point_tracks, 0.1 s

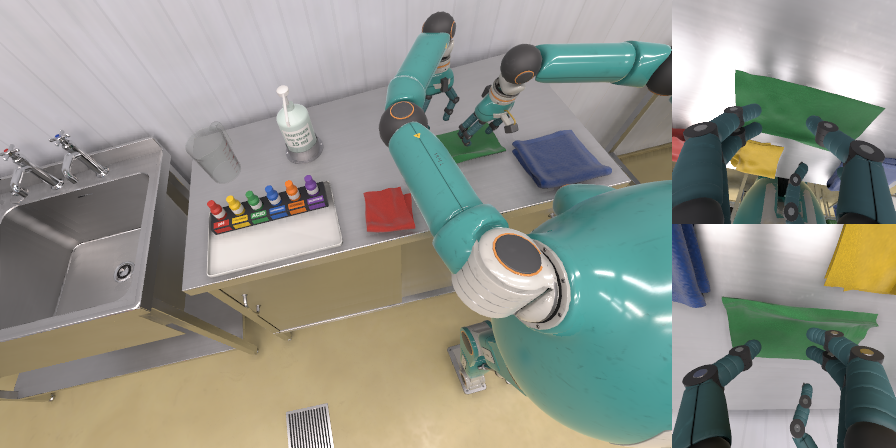R 380 -240 867, 5 33 94, -93 37 -8, 50, tips 0 -34 145, 12 33 147, -12 33 147. L 281 -294 917, 20 64 74, 92 -37 8, 49, tips 0 34 145, 12 -33 147, -12 -33 146. Base. Camera 1665, -18 -50 -85
0: (495.8, 102.5, 0.754)
1: (488.8, 128.6, 0.869)
2: (465.5, 137.6, 0.864)
3: (0.000, -0.034, 0.145)
4: (0.012, 0.033, 0.147)
5: (-0.012, 0.033, 0.147)
10: (436.0, 77.6, 0.828)
11: (445.5, 114.8, 0.920)
12: (423.5, 123.3, 0.915)
13: (0.000, 0.034, 0.145)
14: (0.012, -0.033, 0.147)
15: (-0.012, -0.033, 0.146)
base: (0.000, 0.000, 0.000)

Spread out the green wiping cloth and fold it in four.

0: (487.7, 106.8, 0.758)
1: (483.1, 132.4, 0.872)
2: (458.1, 138.9, 0.871)
10: (443.2, 77.8, 0.831)
11: (452.1, 116.1, 0.920)
12: (428.6, 122.7, 0.919)
